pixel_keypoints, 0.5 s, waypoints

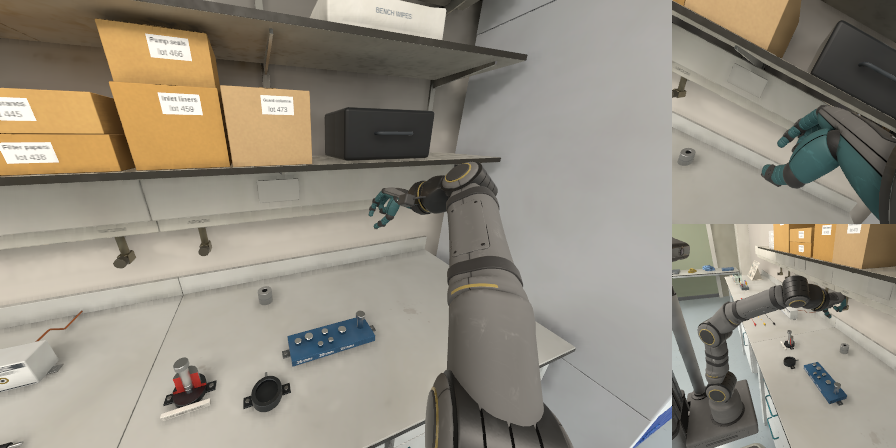R 92 -13 534, -47 66 58, -20 -72 67, 17, tips 13 18 104, 13 59 105, 6 37 62. Base. Camera 600, 0 -93 -36

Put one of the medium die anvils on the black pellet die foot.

R531482700496510687498499673t499501500i500501500m499500500
